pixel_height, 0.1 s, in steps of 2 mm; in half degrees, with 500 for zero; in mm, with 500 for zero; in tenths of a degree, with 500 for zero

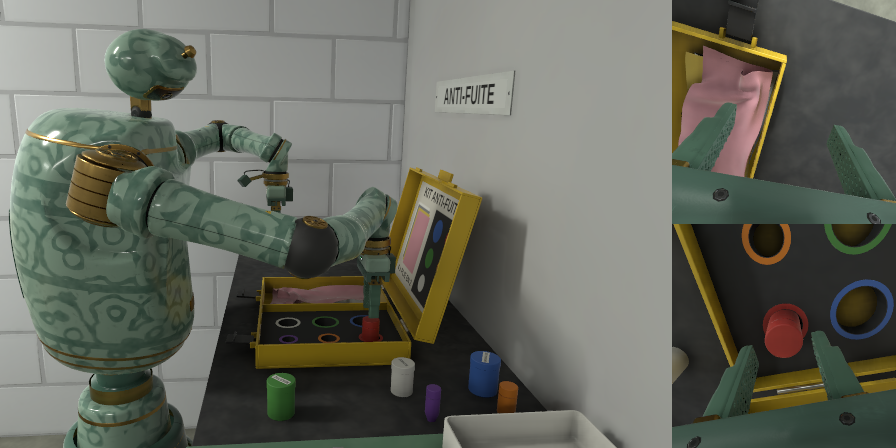R 84 408 1012, 0 100 -1, -13 1 99, 48. L -154 323 1335, -1 100 0, -16 0 99, 80. Base. Camera 1328, 1 22 97, 100 -2 0

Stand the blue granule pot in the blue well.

R370303463500500500500 L275228503 B500500500
